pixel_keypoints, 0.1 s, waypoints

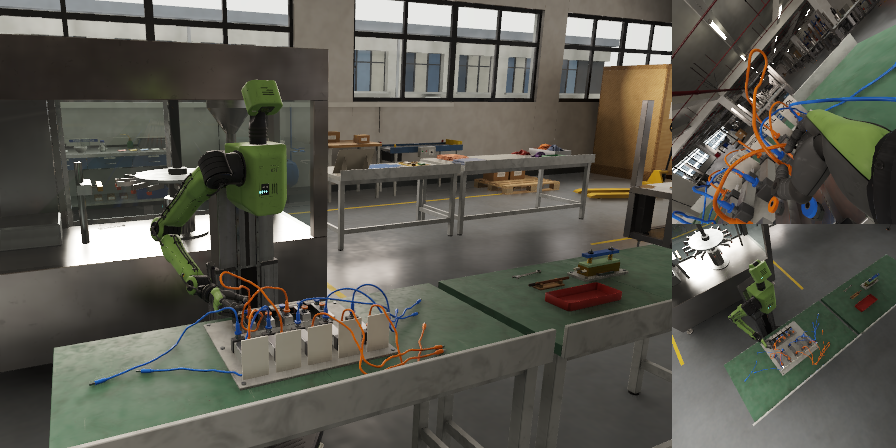R -283 259 1721, 98 18 -5, -10 28 -96, 11, tips 17 29 106, 17 65 107, 6 43 74, -10 40 66. Base. Camera 1629, 1 -97 -24

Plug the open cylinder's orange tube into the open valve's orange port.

R367601487406601501405608496t500499500i500500500m500500500r500500500 B501500500
